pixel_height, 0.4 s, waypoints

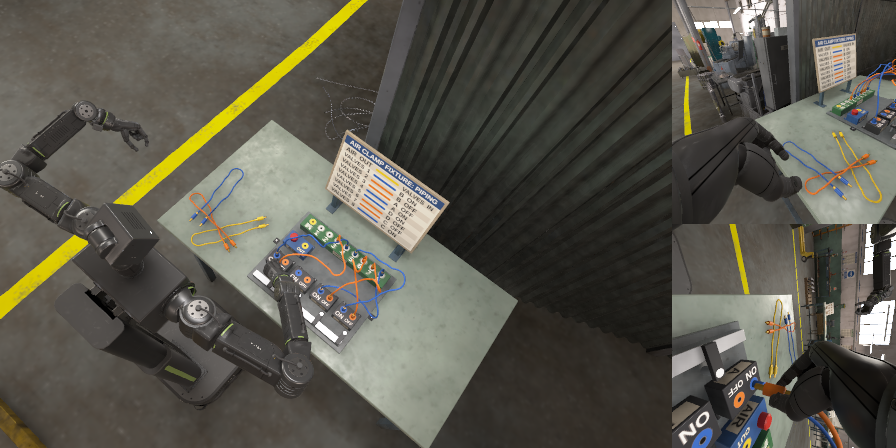R -63 1508 510, 30 78 54, -89 2 45, 2, tips 13 28 104, 13 49 106, 6 38 53, -9 36 47, -18 35 43. L -566 1337 891, 34 82 -46, -81 0 -59, 14, tips 13 -21 105, 12 -58 105, 6 -37 62, -8 -34 55, -18 -33 50. Base. Camera 1652, 9 90 42, 100 -10 0

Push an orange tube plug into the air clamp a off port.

R283258092517506494498t505537478i509462474m500500500r500500500l500500500 L140145315500500500499t500500499i500500500m500500499r500500500l500500500 B500500500
